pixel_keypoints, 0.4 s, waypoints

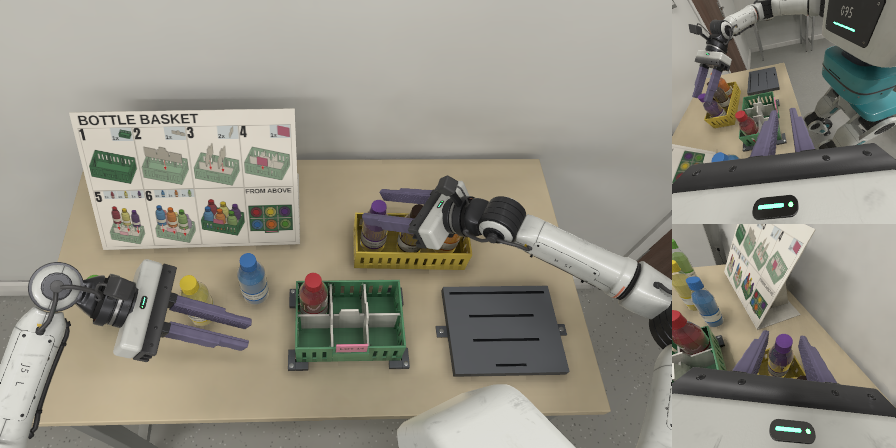R 83 -33 1029, -71 -10 70, 54 -71 45, 56. L -144 164 793, 84 32 44, -5 85 -52, 22. Base. Camera 1812, 3 -52 -85

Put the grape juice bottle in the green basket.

R592482500538478512544467488
